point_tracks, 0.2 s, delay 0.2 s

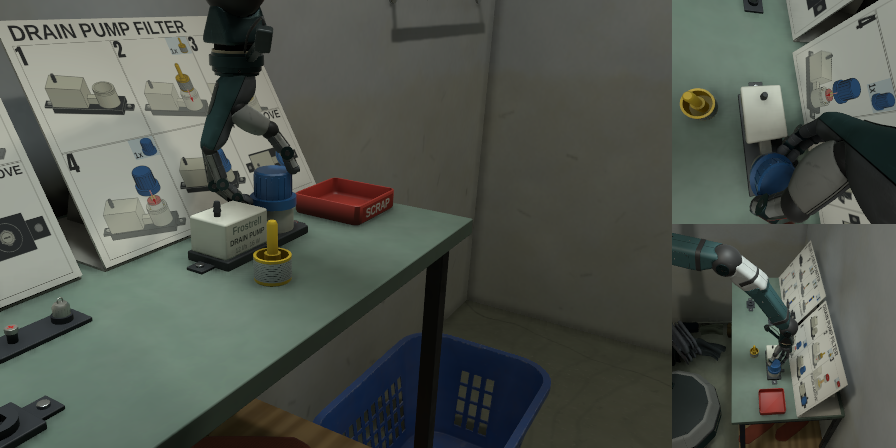R -88 -55 823, 58 74 35, -81 58 10, 57, tips 20 11 125, 23 82 125, 6 85 125. Base. Camera 1122, 2 -94 -33
0: (204.3, 103.8, 0.781)
1: (290.0, 161.7, 0.819)
2: (241.6, 197.6, 0.827)
3: (0.020, 0.011, 0.125)
4: (0.023, 0.082, 0.125)
5: (0.006, 0.085, 0.125)
base: (0.000, 0.000, 0.000)

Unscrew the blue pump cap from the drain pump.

0: (207.9, 104.0, 0.801)
1: (297.1, 160.3, 0.815)
2: (237.6, 201.8, 0.840)
3: (0.015, 0.001, 0.124)
4: (0.021, 0.092, 0.125)
5: (0.004, 0.095, 0.125)
